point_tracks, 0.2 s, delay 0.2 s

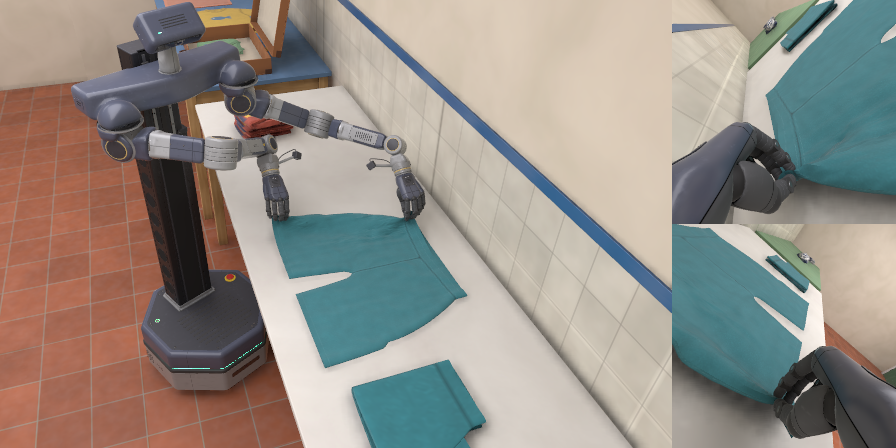R -176 -27 1931, 4 88 48, 33 44 -84, 0, tips 15 44 122, 20 57 125, 4 56 124, -13 52 122, -28 54 109. L 239 -29 1954, 9 87 49, -32 -44 84, 0, tips 17 -43 122, 22 -58 125, 4 -55 124, -12 -51 122, -28 -53 110. Base. Camera 1226, 1 -79 -62
0: (278.8, 181.9, 1.873)
1: (281.2, 213.6, 1.939)
2: (282.7, 216.2, 1.922)
3: (0.015, 0.044, 0.122)
4: (0.020, 0.057, 0.125)
5: (0.004, 0.056, 0.124)
6: (-0.013, 0.052, 0.122)
7: (-0.028, 0.054, 0.109)
10: (405.2, 182.2, 1.895)
11: (404.9, 213.2, 1.962)
12: (407.4, 215.8, 1.945)
13: (0.017, -0.043, 0.122)
14: (0.022, -0.058, 0.125)
15: (0.004, -0.055, 0.124)
16: (-0.012, -0.051, 0.122)
17: (-0.028, -0.053, 0.110)
base: (0.000, 0.000, 0.000)

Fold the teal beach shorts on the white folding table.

0: (278.7, 175.9, 1.844)
1: (281.6, 207.6, 1.914)
2: (283.1, 210.4, 1.897)
3: (0.017, 0.056, 0.116)
4: (0.020, 0.046, 0.121)
5: (0.005, 0.052, 0.122)
6: (-0.013, 0.053, 0.122)
7: (-0.028, 0.055, 0.109)
10: (405.4, 180.2, 1.884)
11: (405.3, 210.7, 1.955)
12: (407.8, 213.4, 1.938)
13: (0.018, -0.057, 0.116)
14: (0.021, -0.045, 0.121)
15: (0.004, -0.052, 0.123)
